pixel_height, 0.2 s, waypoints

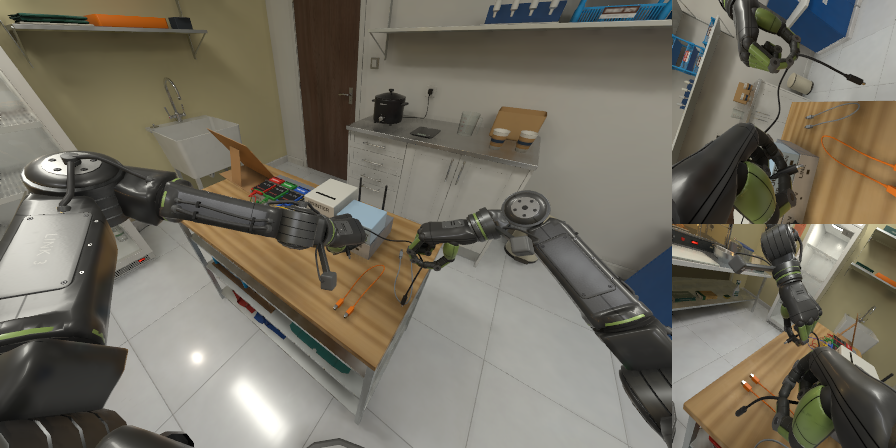R 191 402 340, -27 96 -9, -90 -22 38, 0, tips 17 36 107, 20 49 108, 6 46 63, -10 43 55, -22 42 50. L 28 414 408, -4 89 45, -93 14 -35, 0, tips 17 -36 106, 19 -54 108, 7 -45 62, -10 -42 56, -22 -42 51. Base. Head 16 39. Camera 629, 0 63 77, 100 0 0

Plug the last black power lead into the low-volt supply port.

R408268197503499506501t502513493i503489491m500500500r500500500l500500500 L344241235487500495500t503479487i504519487m500500500r500500500l500500500 B500500500
